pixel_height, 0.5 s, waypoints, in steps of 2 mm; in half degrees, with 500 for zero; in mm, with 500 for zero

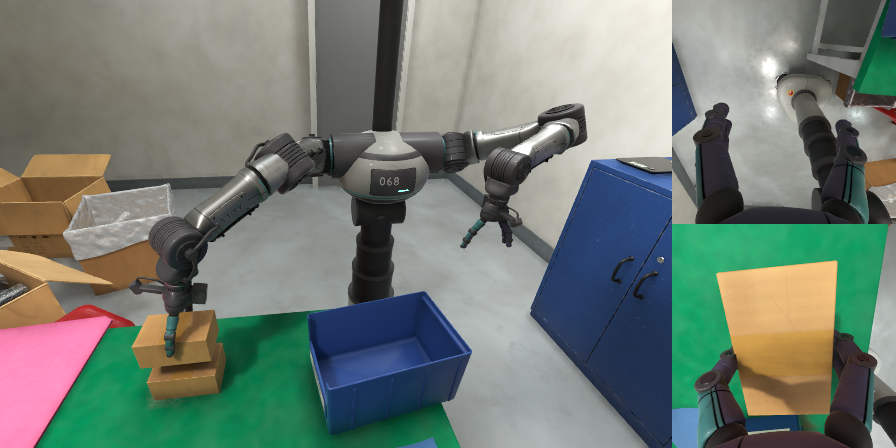R -259 419 377, -20 98 -8, -14 5 99, 64, tips 0 -38 97, 8 37 97, -8 37 97. L 328 371 586, 0 100 0, -99 0 -13, 83, tips 0 50 96, 8 -49 97, -8 -49 97. Camera 1322, 0 49 87, 100 -1 0

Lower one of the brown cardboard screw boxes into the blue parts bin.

R189314470500477500485t500525498i500475498m500475498 L485242475
